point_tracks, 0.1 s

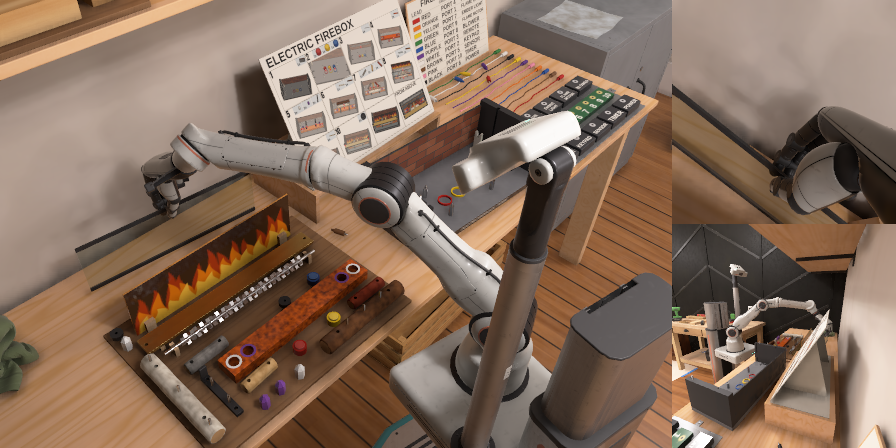R -407 -37 1573, -3 71 71, -70 -52 49, 0, tips 22 55 176, 33 75 177, 10 73 177, -14 61 79, -31 60 72. Base. Camera 1199, 0 -73 -68
0: (160.0, 170.1, 1.488)
1: (170.1, 209.8, 1.568)
2: (165.4, 205.6, 1.578)
3: (0.022, 0.055, 0.176)
4: (0.033, 0.075, 0.177)
5: (0.010, 0.073, 0.177)
6: (-0.014, 0.061, 0.079)
7: (-0.031, 0.060, 0.072)
base: (0.000, 0.000, 0.000)

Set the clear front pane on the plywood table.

0: (160.2, 171.3, 1.491)
1: (170.2, 211.0, 1.571)
2: (165.6, 206.8, 1.581)
3: (0.021, 0.088, 0.161)
4: (0.030, 0.059, 0.171)
5: (0.007, 0.057, 0.167)
6: (-0.015, 0.061, 0.079)
7: (-0.031, 0.059, 0.072)
